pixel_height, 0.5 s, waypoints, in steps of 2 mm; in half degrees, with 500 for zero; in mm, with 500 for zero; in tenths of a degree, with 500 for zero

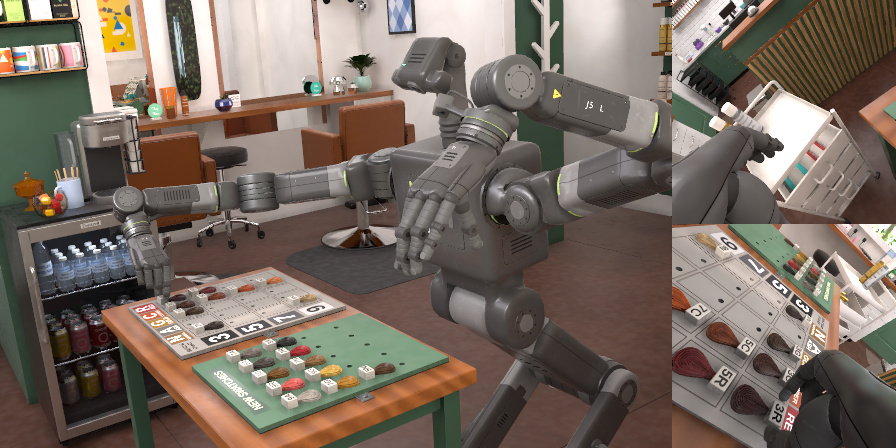R -440 547 1568, 1 100 -1, 53 -2 -85, 17, tips 16 25 124, 15 69 125, 7 44 64, -10 42 58, -22 41 52. L 109 281 890, 0 100 0, 85 0 53, 96, tips 15 12 123, 21 -106 124, 4 -106 125, -13 -107 122, -28 -104 102. Base. Camera 1430, -2 26 97, 100 8 0

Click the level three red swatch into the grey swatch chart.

R162292447492500495503t499498500i500502500m500499510r500499507l500499505 L440250574 B500500500
